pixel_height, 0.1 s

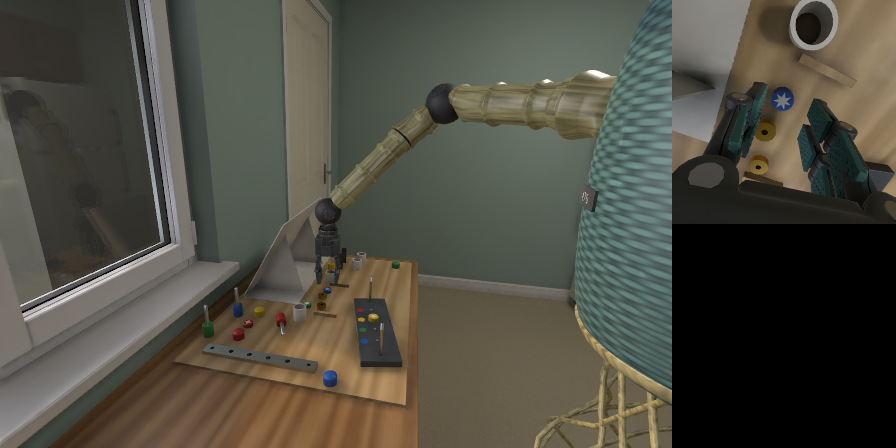R -22 496 1037, 0 100 -1, 100 0 -9, 44. Base. Camera 563, 0 28 96, 100 -1 0

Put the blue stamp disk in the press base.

R327279055501501500500 B500500500
